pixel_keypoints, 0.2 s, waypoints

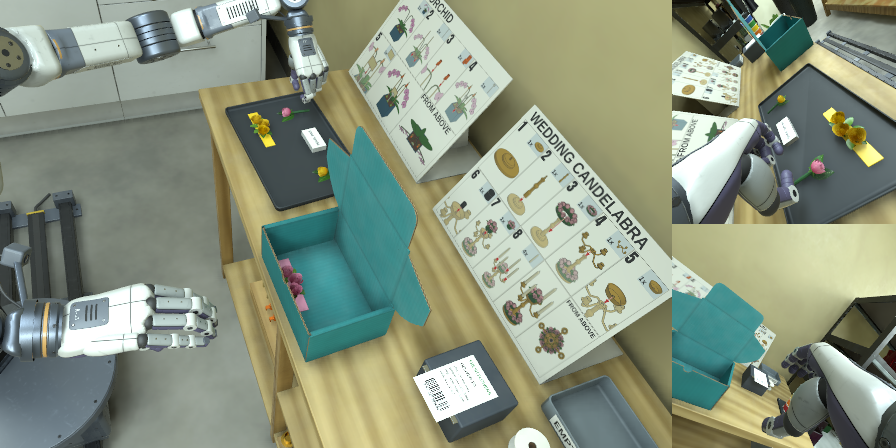R -194 130 694, 54 42 73, 81 -49 -32, 74, tips 15 2 125, 21 91 126, 4 91 126, -13 92 122, -27 92 108. L -84 -302 1313, -11 63 77, -42 -73 54, 12, tips 17 -28 106, 17 -67 107, 6 -43 74, -10 -40 66, -21 -39 60. Base. Camera 1718, 11 -63 -77

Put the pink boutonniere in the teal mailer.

R263609500317679501375629499t500500500i500500500r500500500l499502500 L468246522462302523468317520t500500500i500500500m500500500r500500500l500500500 B500500500
